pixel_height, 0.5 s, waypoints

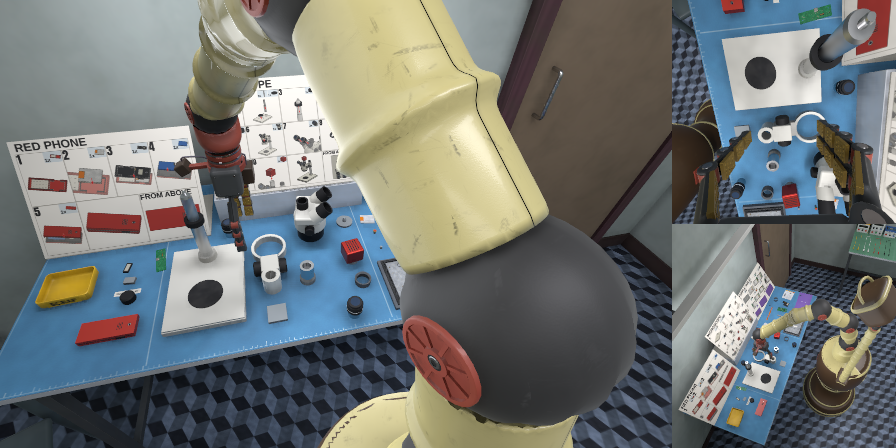R -203 527 539, 0 100 0, -16 0 99, 102. Base. Camera 695, 1 69 72, 100 -1 0

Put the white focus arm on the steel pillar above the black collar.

R267258084500494500500 B500500500
